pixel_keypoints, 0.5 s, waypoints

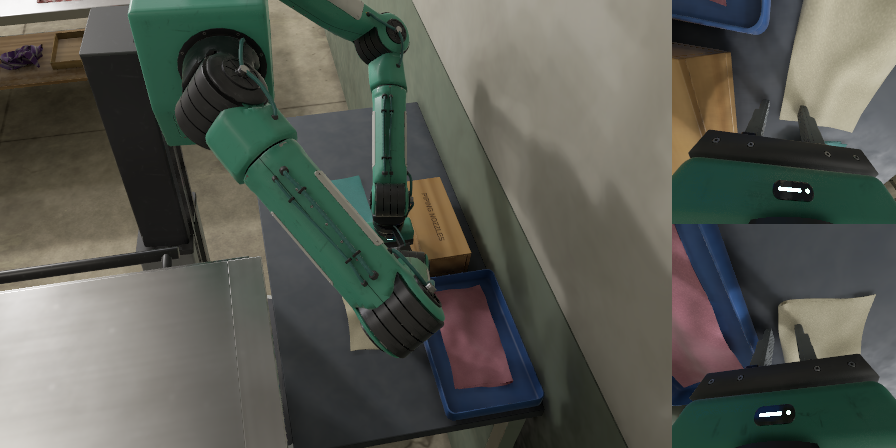R 142 225 1467, 1 66 75, -98 14 -11, 32. L 118 85 1589, 2 65 76, -99 13 -9, 43. Base. Camera 2126, 0 -66 -75

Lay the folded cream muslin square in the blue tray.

R563606500573650500547656500 L546504500530557500557550500 B500500500
